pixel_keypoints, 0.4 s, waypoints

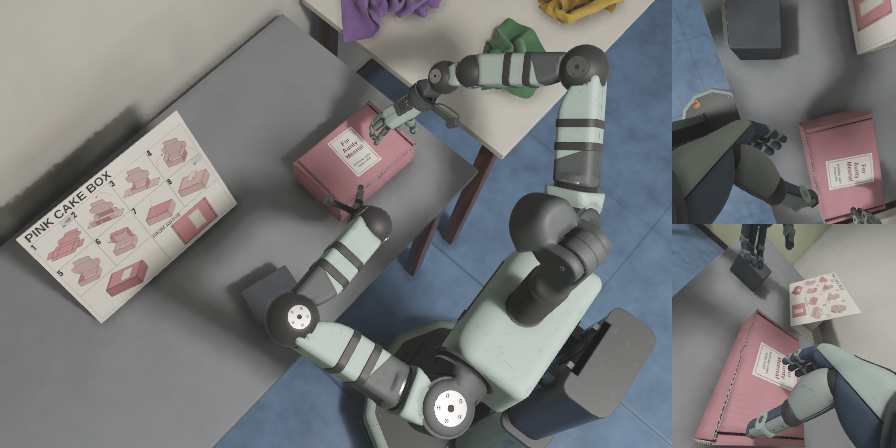R 136 -207 1634, -3 38 92, -96 26 -14, 79, tips 13 -6 104, 18 85 105, 3 85 106, -10 85 102. L 45 -42 1514, 6 -65 76, 17 -74 -65, 69, tips 13 1 105, 18 -81 106, 4 -80 106, -10 -80 102. Base. Camera 1585, 2 -38 -93

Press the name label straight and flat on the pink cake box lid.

R592274483608315482563323486t500496500i500504499m500504500r500505500 L518526492525443490516496495t500510499i500491499m500490500r500490500 B500500500
